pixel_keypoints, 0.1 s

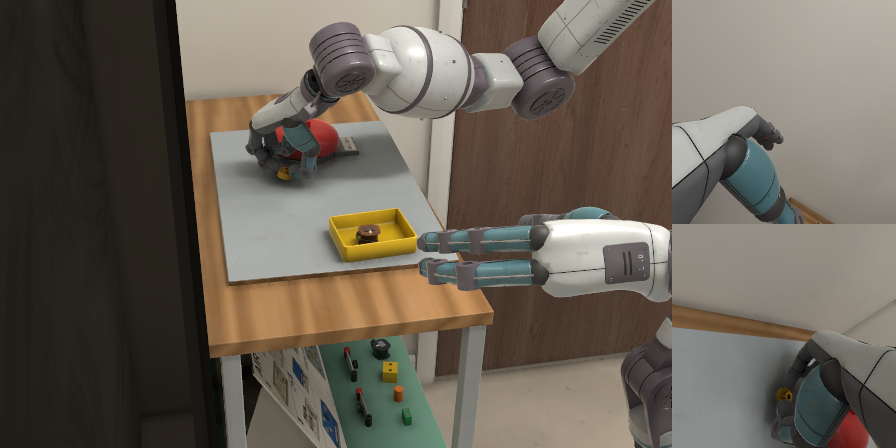R -84 -84 1454, 8 80 60, -85 -26 46, 8, tips 24 37 133, 26 76 135, 9 55 84. L 147 14 849, -63 -7 77, 77 -17 61, 119, tips 21 13 152, 30 -130 154, 6 -130 154. Base. Camera 684, 0 -86 -51

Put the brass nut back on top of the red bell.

R448326503456429496444424494t500502499i500499500m500499500 L753537500 B500500500
